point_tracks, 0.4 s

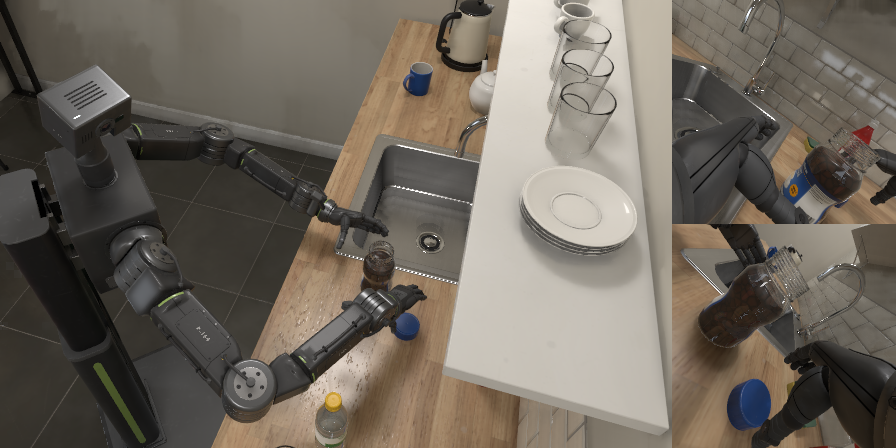R 158 206 1299, 27 61 75, 50 -75 43, 81, tips 12 -11 103, 18 90 104, 3 90 105, -11 91 102, -23 87 86. L 72 46 1416, 37 85 -38, -92 27 -29, 81, tips 13 28 93, 18 -106 93, 3 -106 95, -10 -107 91, -25 -103 73. Camera 1184, 4 -66 -75
0: (392.5, 283.7, 1.209)
1: (392.4, 328.4, 1.277)
2: (411.6, 293.5, 1.320)
3: (0.012, -0.011, 0.103)
4: (0.018, 0.090, 0.104)
5: (0.003, 0.090, 0.105)
6: (-0.011, 0.091, 0.102)
7: (-0.023, 0.087, 0.086)
10: (345.3, 201.8, 1.462)
11: (345.2, 246.4, 1.401)
12: (380.6, 235.3, 1.431)
13: (0.013, 0.028, 0.093)
14: (0.018, -0.106, 0.093)
15: (0.003, -0.106, 0.095)
16: (-0.010, -0.107, 0.091)
17: (-0.025, -0.103, 0.073)

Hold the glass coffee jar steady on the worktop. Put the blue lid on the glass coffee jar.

0: (403.1, 285.5, 1.218)
1: (394.4, 330.4, 1.284)
2: (413.8, 297.6, 1.335)
3: (0.012, -0.010, 0.103)
4: (0.018, 0.089, 0.104)
5: (0.003, 0.089, 0.105)
6: (-0.011, 0.090, 0.102)
10: (349.0, 211.0, 1.451)
11: (349.1, 256.3, 1.391)
12: (384.7, 244.9, 1.420)
13: (0.013, 0.024, 0.095)
14: (0.018, -0.103, 0.095)
15: (0.003, -0.102, 0.098)
16: (-0.010, -0.103, 0.094)
17: (-0.023, -0.098, 0.077)
